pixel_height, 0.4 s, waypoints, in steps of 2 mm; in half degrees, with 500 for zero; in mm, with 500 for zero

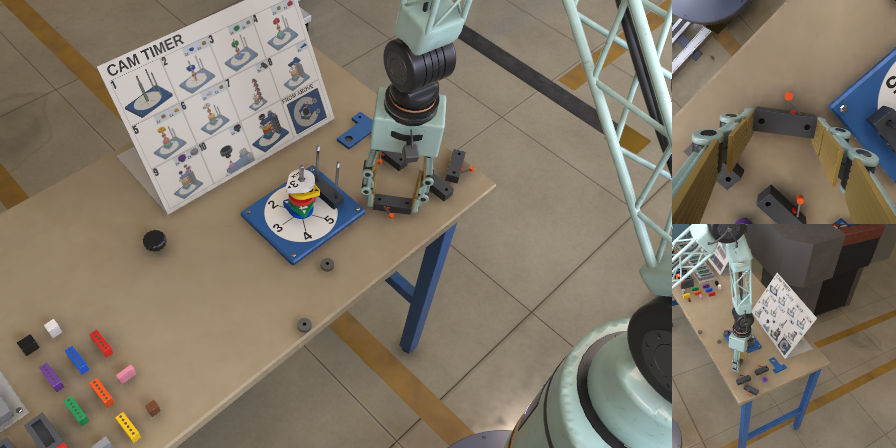R 164 1033 836, 0 100 0, -99 0 13, 73. Camera 1860, 4 80 59, 100 -5 0

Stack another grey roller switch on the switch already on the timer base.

R373149475500531500490
